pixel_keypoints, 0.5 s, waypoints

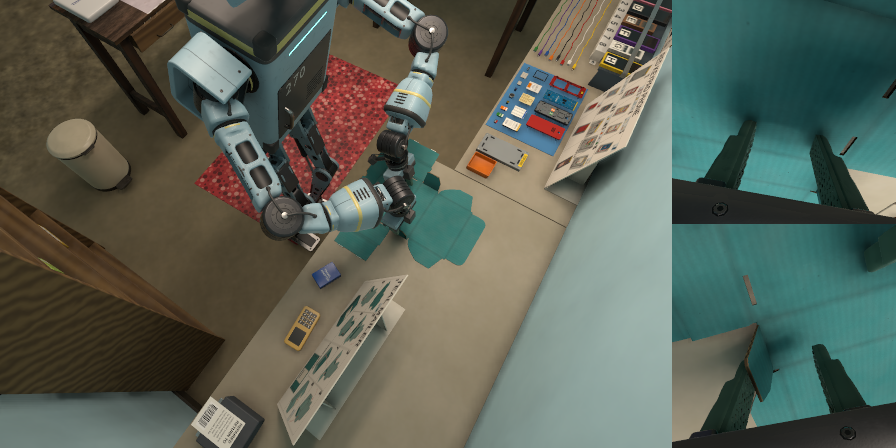R 201 -3 1157, 20 37 91, 56 -80 20, 50. L 231 -119 1250, 32 56 77, 57 -76 32, 50. Base. Camera 1120, -3 -40 -92

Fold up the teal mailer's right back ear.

R566469527564498530575475522 L561413510573436511561461508 B500500500
